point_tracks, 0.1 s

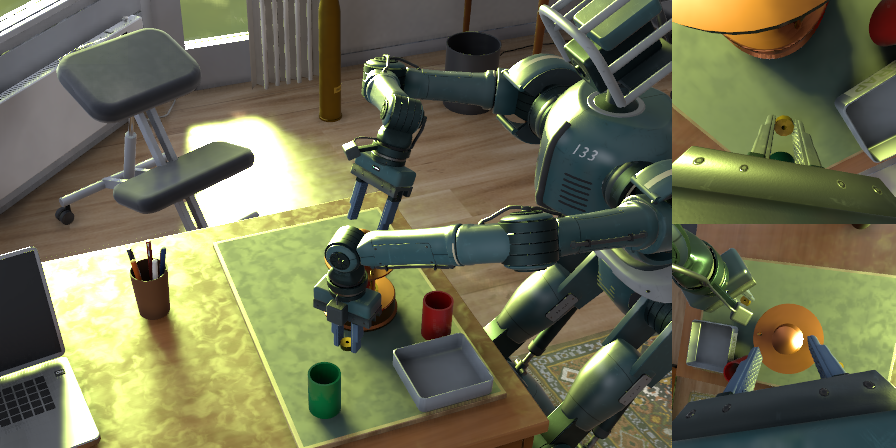R 58 -4 1723, -28 90 34, -67 -43 60, 64. L 20 209 1683, 1 80 60, 86 30 -41, 24. Base. Camera 1973, 0 -80 -59
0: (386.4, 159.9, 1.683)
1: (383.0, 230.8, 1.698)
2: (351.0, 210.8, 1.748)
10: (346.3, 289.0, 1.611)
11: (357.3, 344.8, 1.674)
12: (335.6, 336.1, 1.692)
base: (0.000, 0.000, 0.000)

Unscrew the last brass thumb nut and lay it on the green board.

0: (386.4, 159.8, 1.683)
1: (383.0, 230.7, 1.698)
2: (351.1, 210.7, 1.749)
10: (345.4, 302.0, 1.621)
11: (353.5, 356.5, 1.685)
12: (336.9, 348.7, 1.701)
